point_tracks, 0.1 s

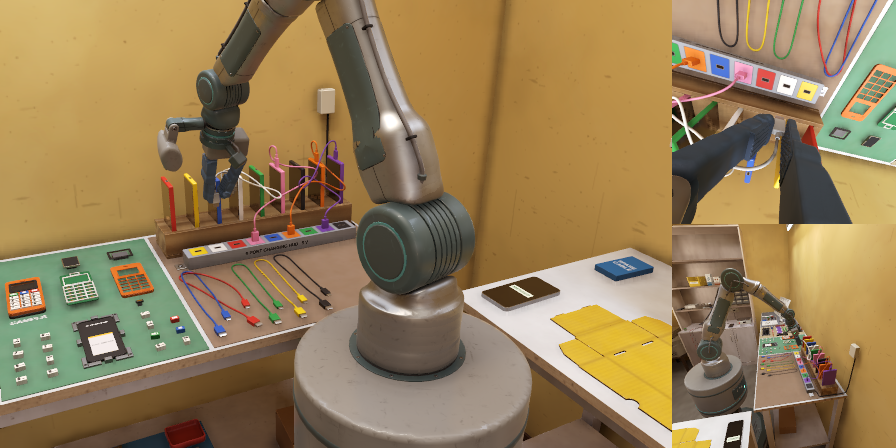R -259 -62 1344, -20 77 61, -89 12 -45, 14. Base. Camera 622, 3 -92 -39
0: (215.9, 144.9, 1.271)
1: (218.7, 192.4, 1.351)
2: (202.8, 194.1, 1.336)
base: (0.000, 0.000, 0.000)

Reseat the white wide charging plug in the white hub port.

0: (214.4, 119.6, 1.259)
1: (214.2, 169.4, 1.337)
2: (204.8, 170.2, 1.328)
